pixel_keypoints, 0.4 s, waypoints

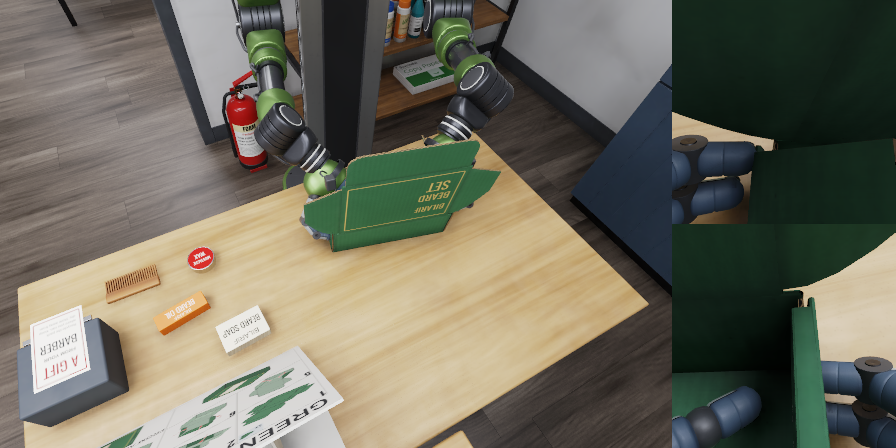R 1 26 779, 17 97 17, -96 20 -17, 23, tips 0 -20 129, 12 20 131, -12 19 131. L 214 -22 770, 7 93 36, -98 13 -13, 38, tips 0 31 130, 12 -21 125, -12 -27 130. Base. Camera 1517, 1 -57 -82

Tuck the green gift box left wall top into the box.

R488434514508518509494524513t500500500i500488495m500492496 L607393507594486503618481502t500500500i500505498m500497501 B500500500
